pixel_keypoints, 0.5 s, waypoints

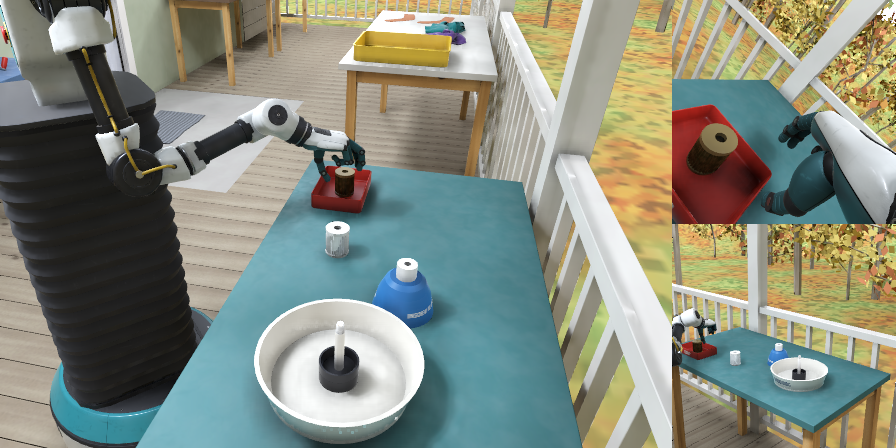R 15 -130 1217, 31 77 56, 93 -37 -1, 65, tips 15 6 124, 24 87 126, 7 87 126, -10 40 66, -22 40 59. Base. Camera 642, 2 -85 -53

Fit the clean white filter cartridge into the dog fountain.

R480403375478484383517478342t500500500i500500500m500500500r500500500l501499501 B500500500
